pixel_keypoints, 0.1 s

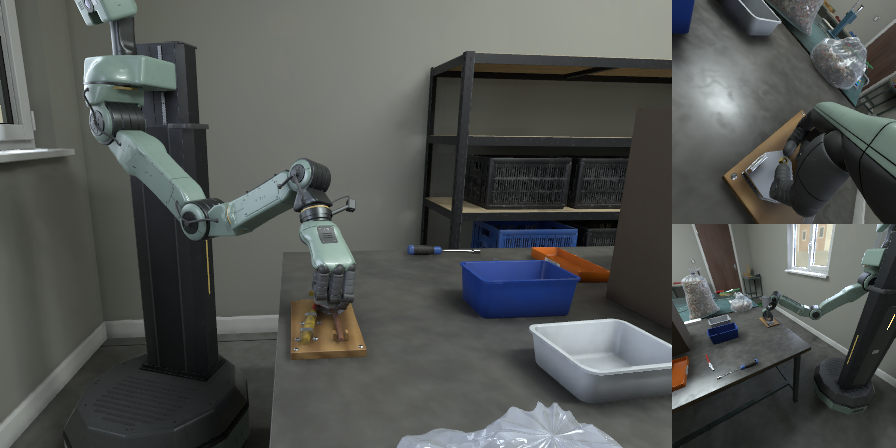R -8 159 809, -9 96 28, 40 29 -87, 5, tips 23 39 129, 24 74 130, 8 53 88, -13 48 80. Base. Camera 361, 1 -98 -22

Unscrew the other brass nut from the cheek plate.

R500533502495614499495621504t500500500i500500500m500500500r500500499
